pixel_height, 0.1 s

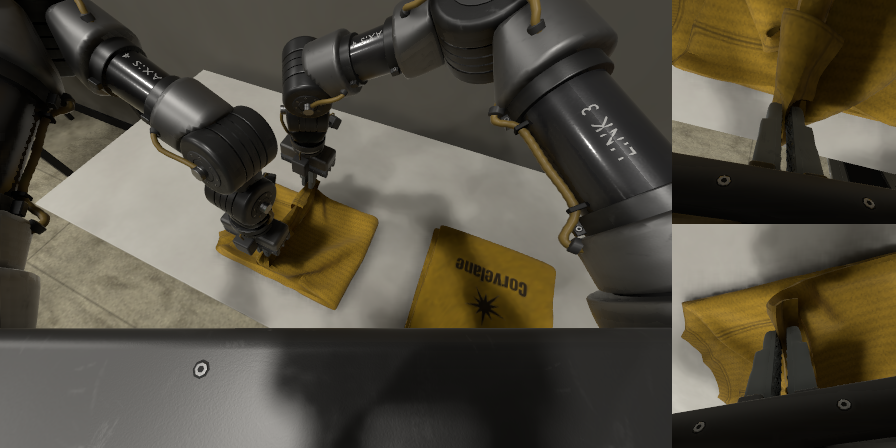R -68 507 412, -8 100 3, 90 9 -42, 7. L -151 507 230, -9 100 4, 90 9 -42, 6. Base. Head 0 60. Camera 632, 0 87 50, 100 0 0

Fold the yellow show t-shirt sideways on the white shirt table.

R300184097502500502501 L257248098501500502498 B500500500
